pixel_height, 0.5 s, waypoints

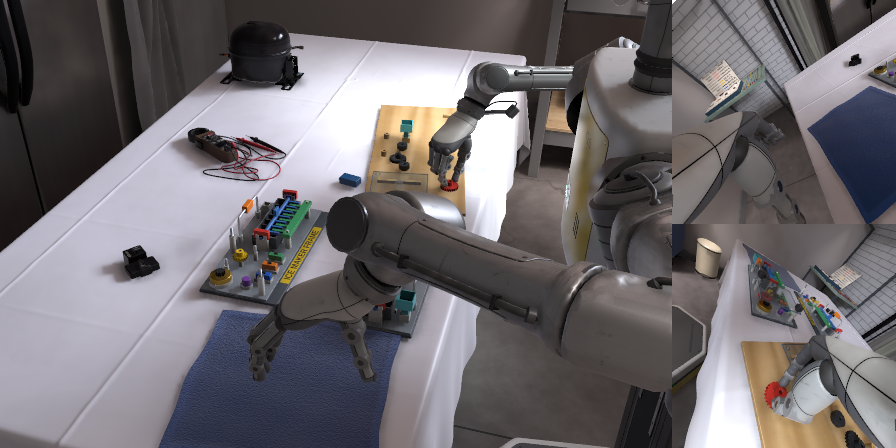R 250 845 1493, 0 100 0, -79 0 -61, 8, tips 16 34 134, 16 68 136, 7 47 80, -11 44 71. L -27 619 660, 0 100 0, 99 0 -15, 104, tips 9 10 133, 25 -112 135, 6 -113 135, -11 -113 131. Base. Camera 875, 0 54 84, 100 1 0

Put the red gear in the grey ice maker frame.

R449178030500500500492t501509498i502489497m500500497r500500497 L316361257 B500500500
